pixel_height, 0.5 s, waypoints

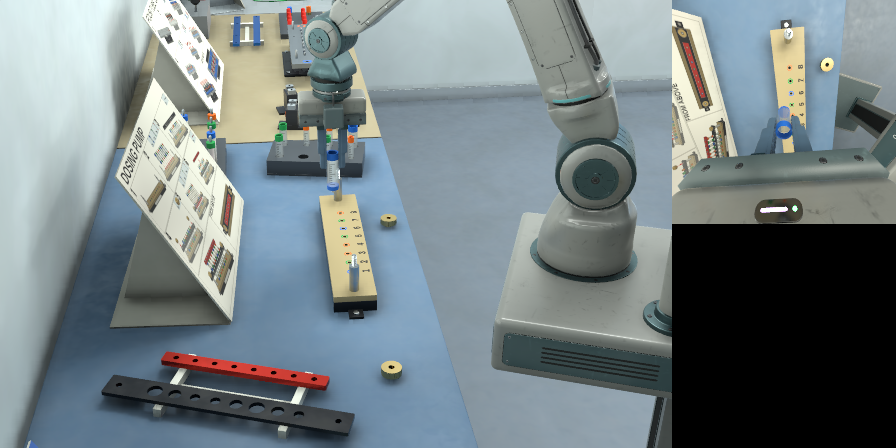R -14 671 1461, 0 100 1, 100 0 8, 20. Base. Camera 844, -1 48 88, 100 1 0

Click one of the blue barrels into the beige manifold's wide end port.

R346195162499500500480
